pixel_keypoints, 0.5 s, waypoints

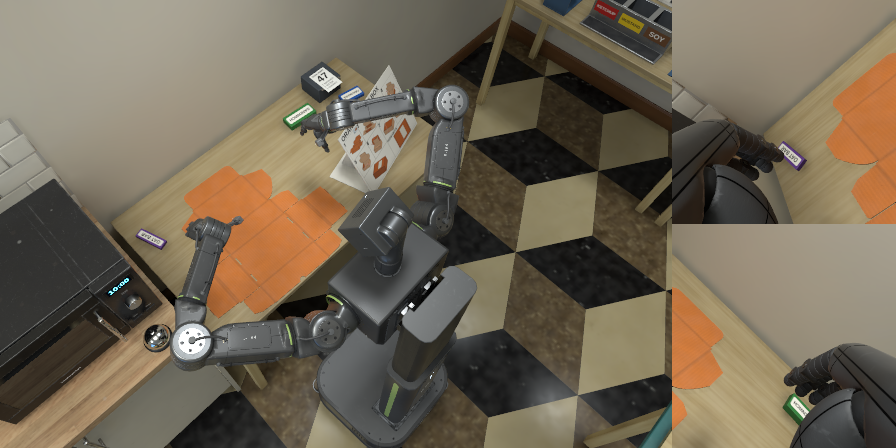R -63 -251 1612, 2 48 87, -73 -59 35, 81, tips 13 -10 103, 18 89 104, 3 90 105, -11 90 102, -24 88 86. L -365 42 1538, 2 48 87, 73 59 -34, 81, tips 13 10 103, 18 -89 104, 3 -90 105, -11 -90 102, -24 -88 86. Base. Camera 2437, -2 -48 -87

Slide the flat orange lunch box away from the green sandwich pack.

R476335500490388500466361500 L363490500384536500362505500 B495572480
